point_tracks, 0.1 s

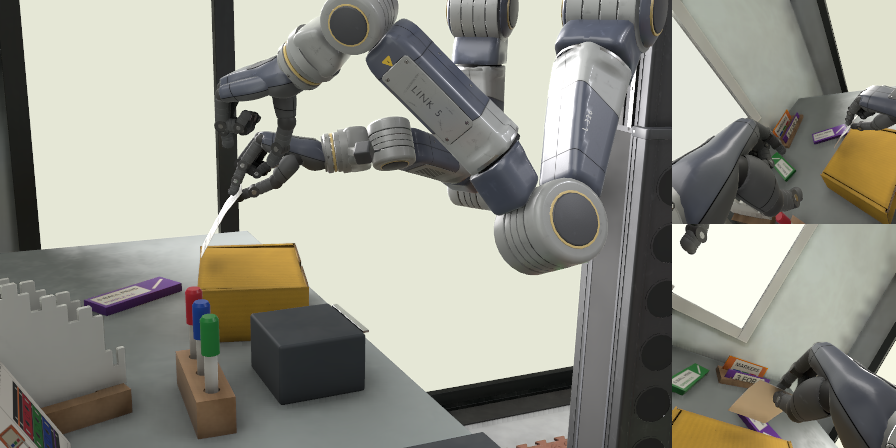R -143 -50 1208, -70 71 8, -71 -69 -12, 0, tips 15 41 124, 17 52 125, 6 44 66, -10 41 59, -21 40 54. L -104 -94 996, -17 82 54, 88 38 -30, 32, tips 15 -15 124, 15 -79 125, 6 -44 74, -10 -40 66, -22 -39 60. Base. Camera 444, 0 -97 -25
0: (295.0, 131.2, 1.199)
1: (243.2, 194.1, 1.210)
2: (233.4, 184.6, 1.207)
3: (0.015, 0.041, 0.124)
4: (0.017, 0.052, 0.125)
5: (0.006, 0.044, 0.066)
6: (-0.010, 0.041, 0.059)
7: (-0.021, 0.040, 0.054)
10: (262.1, 53.7, 0.932)
11: (267.7, 153.4, 0.989)
12: (231.9, 138.5, 1.004)
13: (0.015, -0.015, 0.124)
14: (0.015, -0.079, 0.125)
15: (0.006, -0.044, 0.074)
16: (-0.010, -0.040, 0.066)
17: (-0.022, -0.039, 0.060)
base: (0.000, 0.000, 0.000)

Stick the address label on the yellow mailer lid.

0: (296.5, 136.6, 1.201)
1: (244.8, 199.3, 1.212)
2: (235.0, 189.9, 1.209)
3: (0.017, 0.045, 0.122)
4: (0.017, 0.048, 0.124)
6: (-0.011, 0.041, 0.060)
10: (263.0, 60.9, 0.939)
11: (270.6, 159.6, 0.996)
12: (232.2, 143.9, 1.013)
13: (0.015, -0.011, 0.124)
14: (0.015, -0.083, 0.125)
17: (-0.021, -0.039, 0.060)
